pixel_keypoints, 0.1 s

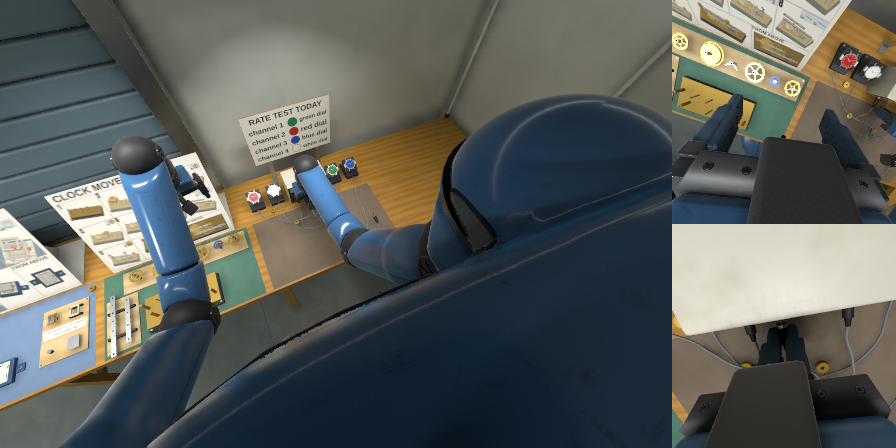R -107 -94 988, -7 35 93, 91 -35 20, 10. L -392 -58 675, -16 28 95, 80 -52 29, 94. Camera 862, 0 -49 -87

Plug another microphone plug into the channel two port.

R470438501469462502473460499 L330436501
